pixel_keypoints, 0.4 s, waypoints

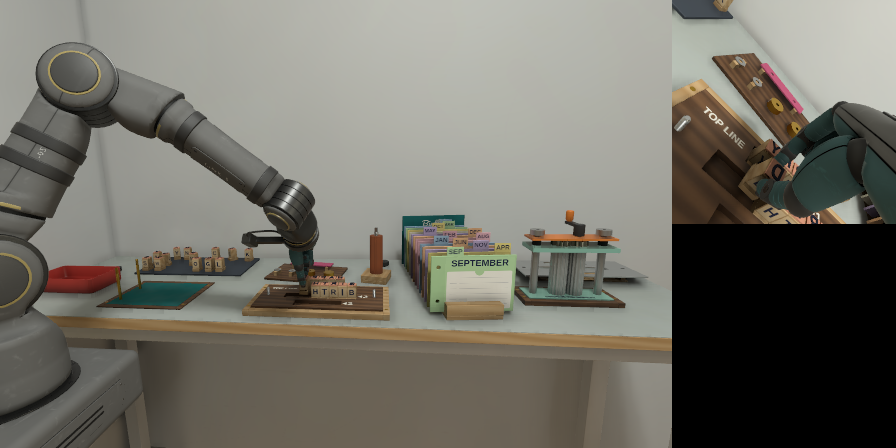R -63 107 728, 5 93 36, 12 -36 92, 6, tips 14 27 104, 13 53 105, 6 37 53. Base. Camera 292, -2 -98 -18

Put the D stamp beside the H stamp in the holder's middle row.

R465501494469588498471580491t501507498i500494498m500500500 B500500500
